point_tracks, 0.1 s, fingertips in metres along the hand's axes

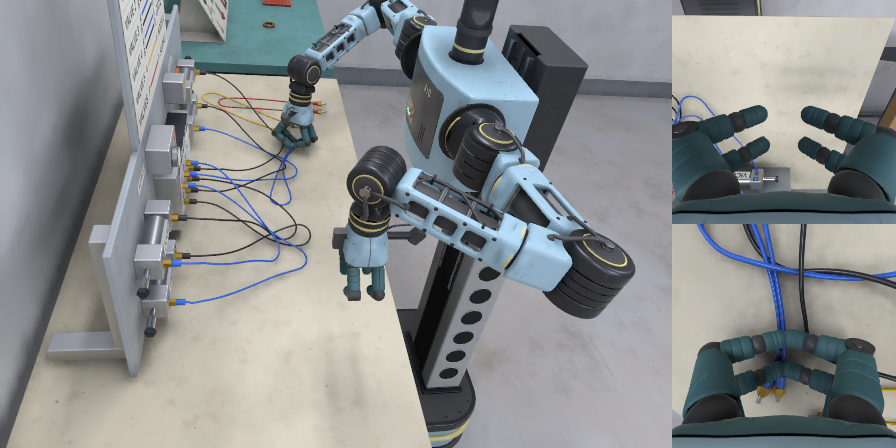R -120 -208 1522, -18 85 50, -92 -33 23, 0, tips 19 -3 108, 19 5 110, -19 4 109, -19 -6 108. L 33 102 891, -10 75 65, 12 66 -75, 28, tips 19 22 109, 19 -22 109, -19 -22 109, -19 22 109. Base. Camera 842, 11 -75 -65
0: (297.8, 106.8, 1.462)
1: (294.9, 149.1, 1.520)
2: (288.4, 147.0, 1.524)
3 thumb: (0.019, -0.003, 0.108)
4 index: (0.019, 0.005, 0.110)
5 middle: (-0.019, 0.004, 0.109)
6 ring: (-0.019, -0.006, 0.108)
10: (365.7, 230.8, 0.813)
11: (357.5, 297.1, 0.873)
12: (353.2, 275.1, 0.909)
13 thumb: (0.019, 0.022, 0.109)
14 index: (0.019, -0.022, 0.109)
15 middle: (-0.019, -0.022, 0.109)
16 ring: (-0.019, 0.022, 0.109)
base: (0.000, 0.000, 0.000)

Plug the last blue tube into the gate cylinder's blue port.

0: (297.5, 103.3, 1.455)
1: (294.6, 145.9, 1.513)
2: (288.0, 143.8, 1.518)
3 thumb: (0.019, 0.011, 0.094)
4 index: (0.019, -0.017, 0.085)
5 middle: (-0.019, -0.016, 0.086)
6 ring: (-0.019, 0.014, 0.087)
10: (365.8, 230.7, 0.813)
11: (357.6, 297.0, 0.873)
12: (353.3, 275.1, 0.909)
